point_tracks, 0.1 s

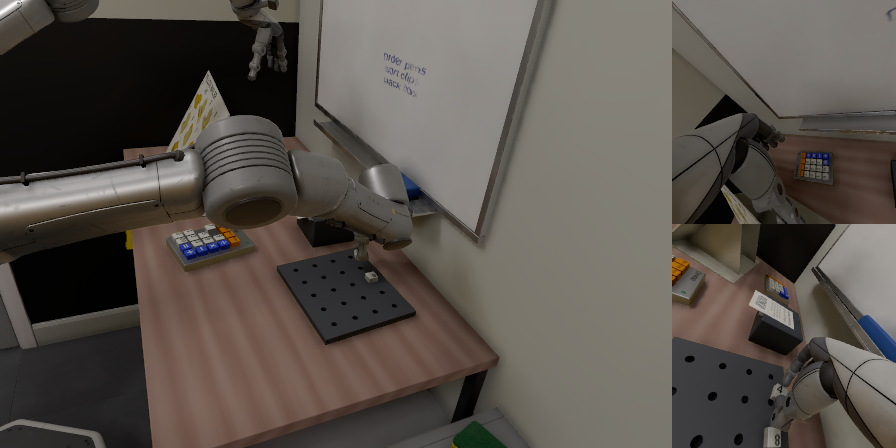R 53 60 1004, -3 86 52, -5 -52 85, 5, tips 17 36 123, 19 66 124, 7 48 72, -10 45 64. L -160 -363 1101, -8 85 51, -38 45 -81, 104, tips 9 10 133, 25 -112 135, 6 -113 135, -11 -113 131. Base. Camera 1379, 8 -86 -51
0: (363.1, 201.7, 0.942)
1: (360.0, 254.0, 0.993)
2: (358.9, 247.4, 1.014)
3: (0.017, 0.036, 0.123)
4: (0.019, 0.066, 0.124)
5: (0.007, 0.048, 0.072)
6: (-0.010, 0.045, 0.064)
10: (267.6, 14.3, 1.039)
11: (253.7, 74.4, 1.051)
12: (279.7, 64.8, 1.151)
13: (0.009, 0.010, 0.133)
14: (0.025, -0.112, 0.135)
15: (0.006, -0.113, 0.135)
16: (-0.011, -0.113, 0.131)
base: (0.000, 0.000, 0.000)

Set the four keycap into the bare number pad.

0: (337.9, 191.3, 0.928)
1: (334.7, 244.2, 0.981)
2: (335.6, 239.1, 0.998)
3: (0.018, 0.040, 0.121)
4: (0.019, 0.062, 0.122)
6: (-0.010, 0.044, 0.065)
10: (267.3, 14.1, 1.039)
11: (253.5, 74.2, 1.050)
12: (279.5, 64.7, 1.150)
